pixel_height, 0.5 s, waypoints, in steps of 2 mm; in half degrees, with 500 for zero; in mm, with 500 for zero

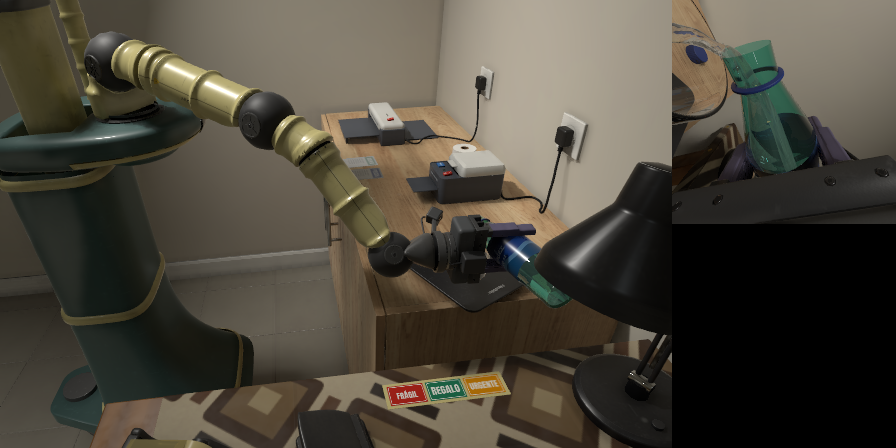R 298 440 622, 100 0 6, 1 -100 -3, 59. Camera 1377, -2 52 85, 100 4 0

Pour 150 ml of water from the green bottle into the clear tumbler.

R521246469499500500493
